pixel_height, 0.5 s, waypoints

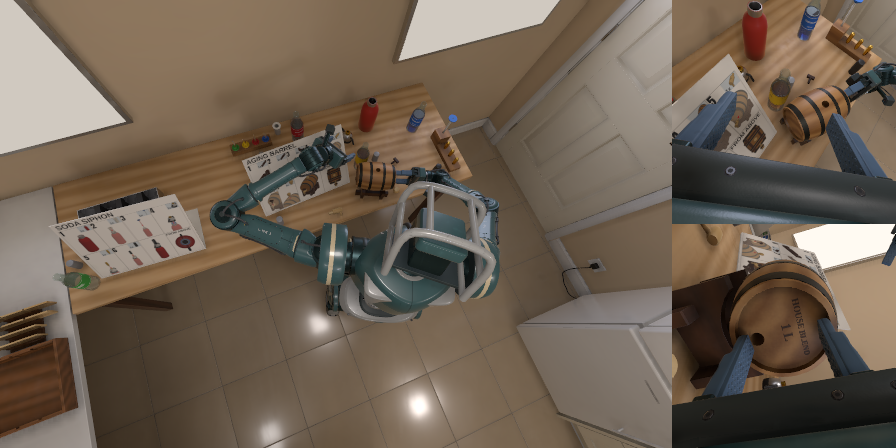R 349 1261 610, -100 -1 0, 1 -100 2, 65. L 89 1001 592, 49 65 58, 77 0 -64, 91. Base. Camera 1380, 7 95 29, 100 -7 0

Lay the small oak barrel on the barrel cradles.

R394176117500500502508 L340147380500500500500 B500500500
